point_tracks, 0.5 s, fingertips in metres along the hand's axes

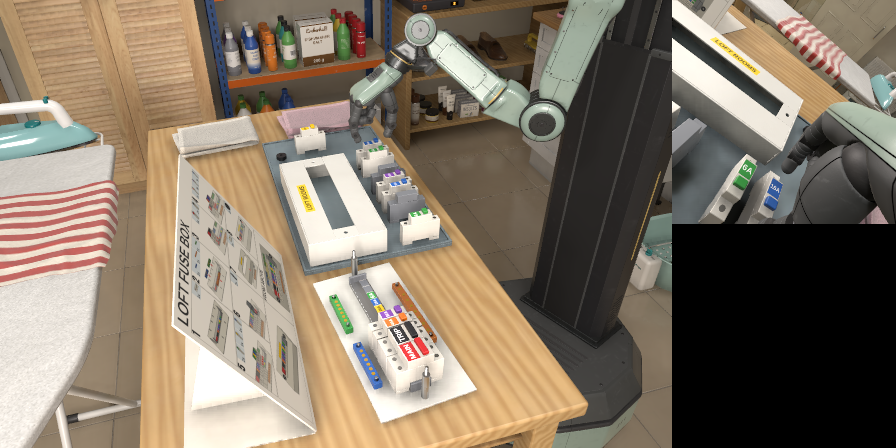R 88 -219 1379, 5 81 59, -97 19 -18, 35, tips 20 19 149, 19 93 150, 8 53 89, -13 48 80. Base. Camera 735, -5 -81 -59
0: (370.6, 85.7, 1.308)
1: (382.2, 130.8, 1.384)
2: (360.4, 134.5, 1.374)
3 thumb: (0.020, 0.019, 0.149)
4 index: (0.019, 0.093, 0.150)
5 middle: (0.008, 0.053, 0.089)
6 ring: (-0.013, 0.048, 0.080)
base: (0.000, 0.000, 0.000)

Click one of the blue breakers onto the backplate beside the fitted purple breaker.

0: (370.7, 94.3, 1.321)
1: (382.0, 138.5, 1.396)
2: (360.5, 142.2, 1.387)
3 thumb: (0.020, 0.020, 0.149)
4 index: (0.019, 0.092, 0.150)
6 ring: (-0.013, 0.048, 0.079)
